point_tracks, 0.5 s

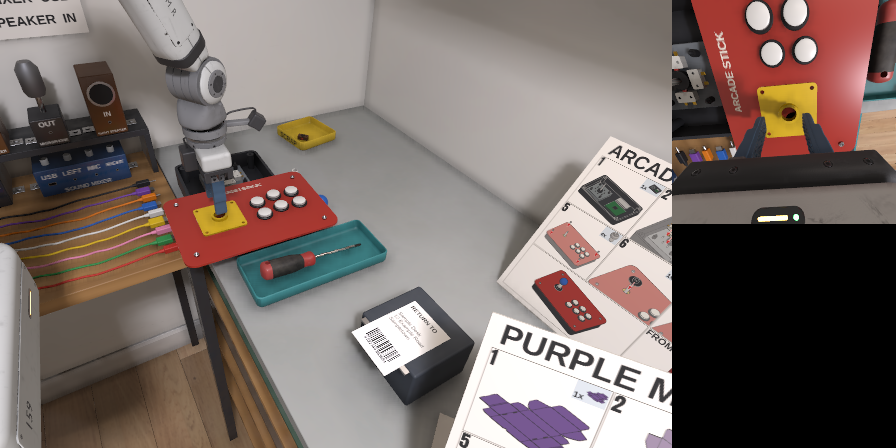R -221 -47 770, -6 77 64, 48 58 -66, 46. Base. Camera 554, 6 -77 -63
0: (205.8, 139.4, 0.693)
1: (210.0, 188.3, 0.792)
2: (220.4, 207.7, 0.748)
base: (0.000, 0.000, 0.000)

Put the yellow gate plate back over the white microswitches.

0: (208.2, 148.4, 0.697)
1: (212.1, 196.0, 0.795)
2: (222.5, 215.7, 0.752)
